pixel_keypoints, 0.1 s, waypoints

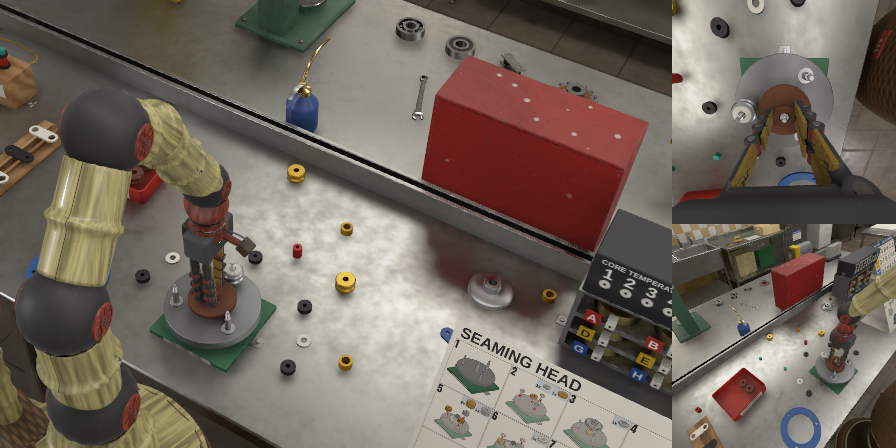R -234 120 1732, -6 68 74, -45 64 -62, 34. Base. Camera 1467, 5 -68 -73

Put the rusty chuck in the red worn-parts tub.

R372516489382568488369591490 B501500500
